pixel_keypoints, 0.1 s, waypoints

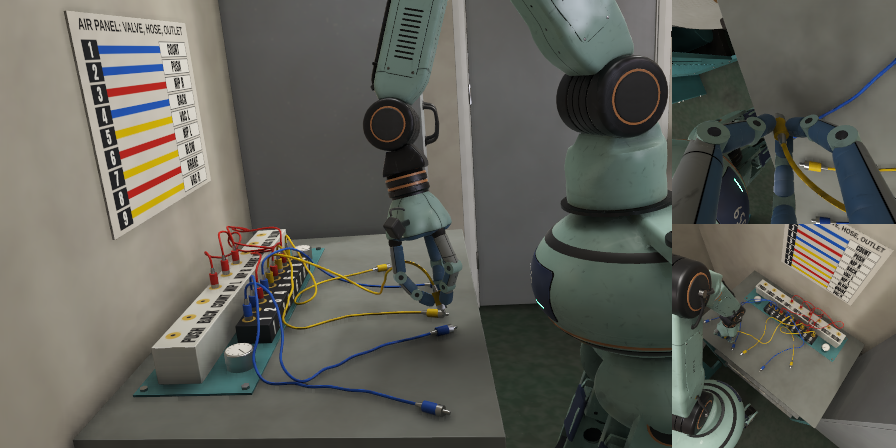R 144 103 869, 26 97 4, -53 11 84, 8, tips 0 -17 146, 9 5 145, -7 4 145. Base. Camera 1271, -11 -96 -26

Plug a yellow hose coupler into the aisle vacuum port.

R572465501597585504588585497t500511495i487493492m513492492 B499500500
